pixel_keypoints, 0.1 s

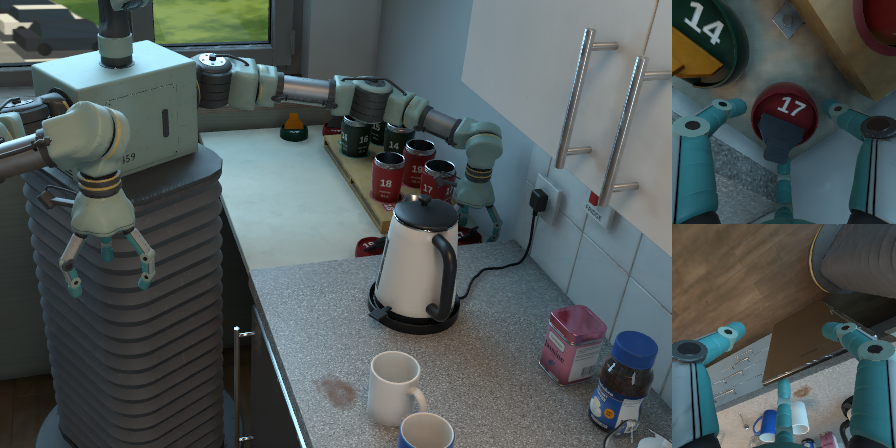R -350 77 1205, -7 86 51, 68 -34 65, 96, tips 0 -57 147, 48 28 147, -48 28 147. L 312 22 1851, -6 86 51, -4 -51 86, 94, tips 0 55 147, 47 -28 146, -47 -28 146. Base. Camera 1827, 6 -86 -51

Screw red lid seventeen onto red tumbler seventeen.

R267472500238596499307552501t500500500i500500500m500500500 L637455504625504502633538506t500495500i495503500m504503500 B500500500
